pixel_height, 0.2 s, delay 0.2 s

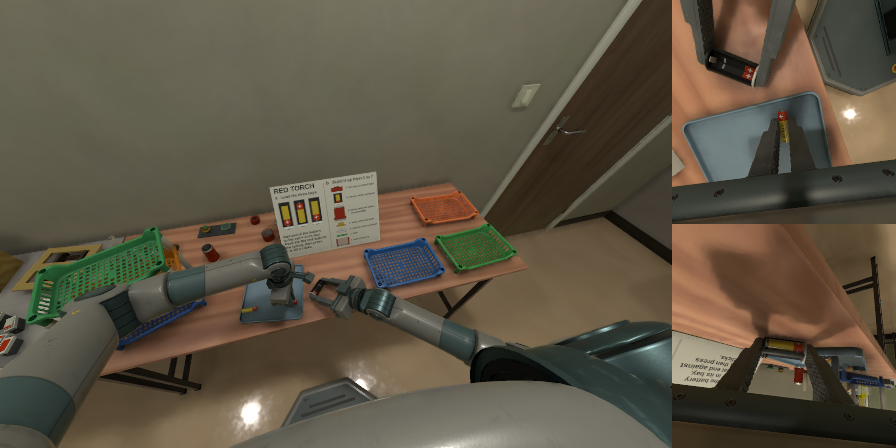R -60 755 354, -72 55 43, -52 -1 -85, 62. L -156 755 310, 0 100 0, -3 0 -100, 13. Base. Camera 776, 0 75 66, 100 0 0

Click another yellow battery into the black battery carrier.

R318288021500500500490 L291295048498522501487 B500500500
